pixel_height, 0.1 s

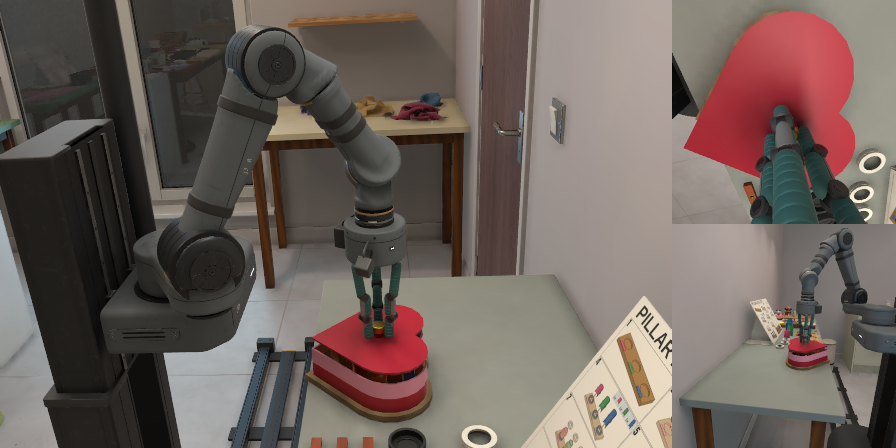R 39 589 958, 0 100 0, 88 0 47, 24. Base. Camera 696, -2 38 92, 100 6 0

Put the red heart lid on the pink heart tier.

R377327106500500501493 B500500500
